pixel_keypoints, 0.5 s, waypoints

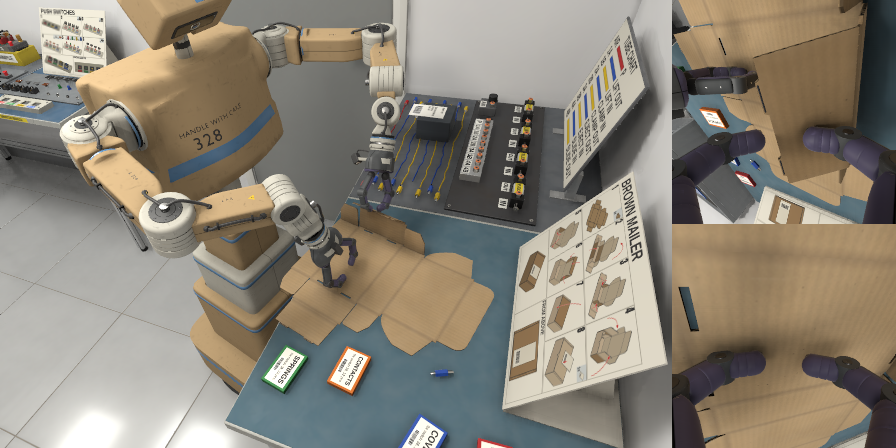R 31 115 1016, 46 57 68, 47 -81 36, 25, tips 0 -21 130, 0 21 130. L 93 -29 1019, -10 98 14, 64 -4 77, 26, tips 0 22 130, 0 -21 130. Base. Camera 1643, -8 -72 -69

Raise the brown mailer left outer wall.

R485529462504584463515555466t500496502i500500500 L538384450547454479534464476t500501501i500500500 B500500500
